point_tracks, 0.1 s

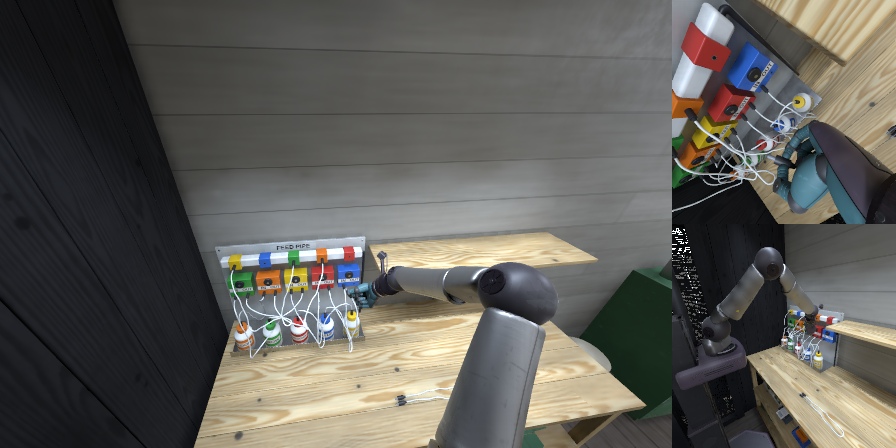R 40 268 837, -93 27 23, 34 50 80, 1, tips 18 35 106, 18 57 108, 7 45 63, -10 43 56, -22 42 51. Base. Camera 1011, 0 -88 -47
0: (377.2, 288.1, 0.810)
1: (344.9, 294.1, 0.829)
2: (346.6, 295.4, 0.845)
3: (0.018, 0.035, 0.106)
4: (0.018, 0.057, 0.108)
5: (0.007, 0.045, 0.063)
6: (-0.010, 0.043, 0.056)
7: (-0.022, 0.042, 0.051)
base: (0.000, 0.000, 0.000)

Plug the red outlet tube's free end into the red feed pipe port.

0: (377.9, 280.9, 0.816)
1: (347.0, 284.5, 0.857)
2: (349.2, 286.4, 0.871)
3: (0.020, 0.054, 0.094)
4: (0.024, 0.037, 0.094)
5: (0.007, 0.044, 0.064)
6: (-0.010, 0.042, 0.056)
7: (-0.021, 0.041, 0.051)
